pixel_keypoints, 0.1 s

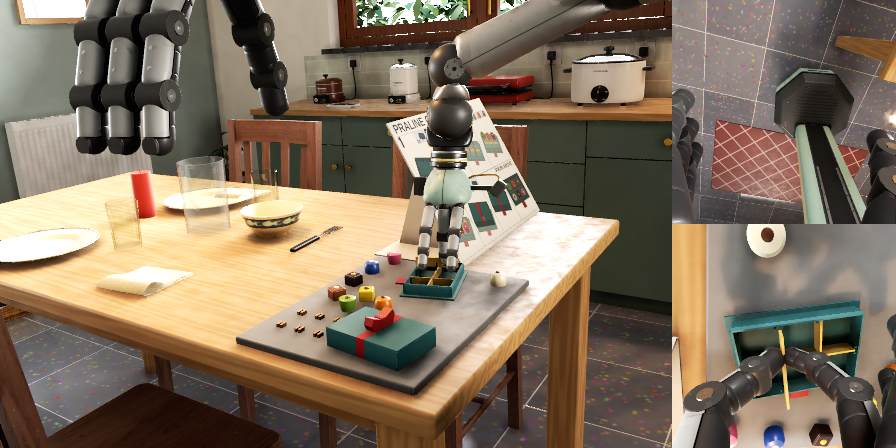R 188 53 1096, 0 99 13, -35 12 -93, 0, tips 0 -9 145, 23 82 143, 0 7 147, -23 83 142. L -78 -72 399, 7 96 27, 44 -28 85, 126, tips 0 76 145, 23 -74 147, 0 -74 147, -23 -74 147. Base. Camera 424, -7 -96 -28

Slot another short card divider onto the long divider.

R609444499610547503607551498t500506497i500500500m500492496r500501500 L348085500436305500289349500 B500500500
